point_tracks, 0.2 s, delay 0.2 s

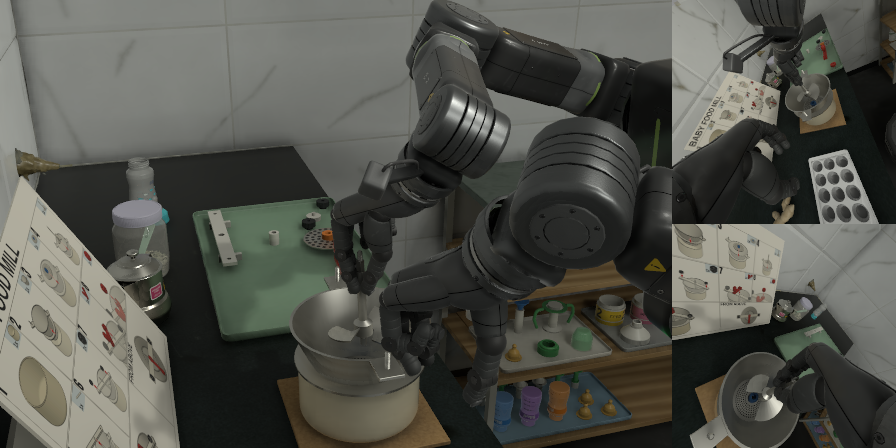R 30 64 847, -1 91 42, -72 -30 62, 0, tips 15 40 124, 23 51 126, 5 56 125, -10 43 56, -22 42 51. L 90 121 619, 1 91 42, 65 32 -70, 44, tips 15 -18 124, 24 -77 125, 7 -76 126, -10 -40 66, -22 -39 60. Base. Camera 589, -1 -91 -41
0: (364.1, 180.4, 0.796)
1: (368.2, 283.3, 0.840)
2: (354.8, 277.2, 0.853)
3: (0.015, 0.040, 0.124)
4: (0.023, 0.051, 0.126)
5: (0.005, 0.056, 0.125)
6: (-0.010, 0.043, 0.056)
7: (-0.022, 0.042, 0.051)
10: (453.3, 238.7, 0.569)
11: (474.7, 388.8, 0.597)
12: (416.7, 353.7, 0.641)
13: (0.015, -0.018, 0.124)
14: (0.024, -0.077, 0.125)
15: (0.007, -0.076, 0.126)
16: (-0.010, -0.040, 0.066)
17: (-0.022, -0.039, 0.060)
base: (0.000, 0.000, 0.000)

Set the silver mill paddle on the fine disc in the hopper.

0: (368.0, 207.6, 0.809)
1: (367.9, 307.2, 0.855)
2: (353.8, 300.9, 0.865)
3: (0.014, 0.049, 0.121)
4: (0.023, 0.049, 0.125)
5: (0.006, 0.049, 0.122)
10: (453.1, 238.8, 0.569)
11: (474.5, 388.8, 0.597)
12: (416.6, 353.8, 0.641)
14: (0.023, -0.076, 0.125)
17: (-0.021, -0.039, 0.060)
